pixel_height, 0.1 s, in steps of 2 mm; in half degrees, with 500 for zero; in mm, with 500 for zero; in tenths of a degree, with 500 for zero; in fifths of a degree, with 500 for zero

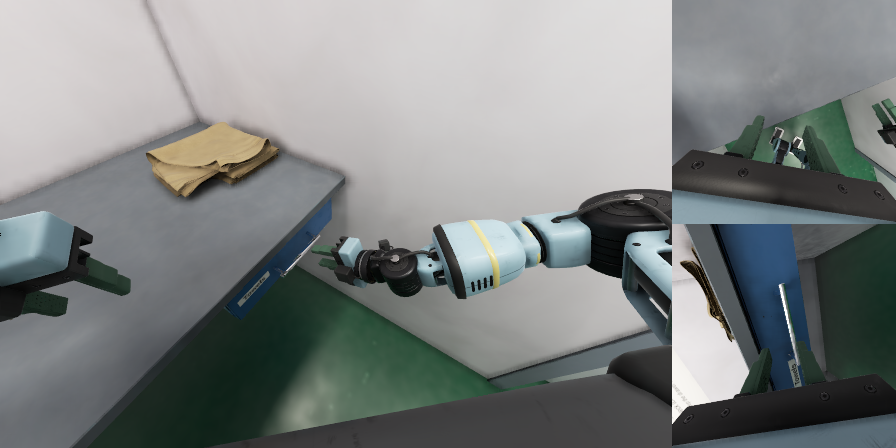R -37 465 312, -78 43 46, 36 90 -23, 36. L -295 254 115, -8 98 19, 92 0 39, 55. Base. Head -8 48. Camera 1235, 0 74 67, 100 0 0

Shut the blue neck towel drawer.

R326254393500500500500 B500500500
